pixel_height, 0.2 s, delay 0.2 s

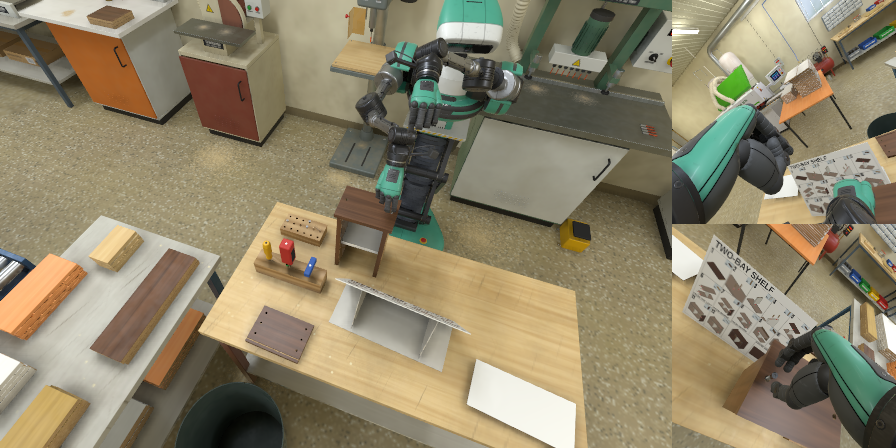R 210 840 719, 8 99 6, -32 8 -94, 21, tips 15 29 124, 24 64 125, 6 64 125, -10 40 66, -21 39 60. L 214 563 725, -10 90 -42, 15 43 89, 0, tips 21 -44 80, 17 -47 124, 6 -44 75, -10 -40 66, -22 -39 60. Base. Camera 1209, 2 80 60, 100 -3 0

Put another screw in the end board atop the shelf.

R377192396500505501494t500505500i500498500m500498500r500500500l500500499 L411133646500500500500t501499500i500499501m500500500r500500500l500500500 B500500500
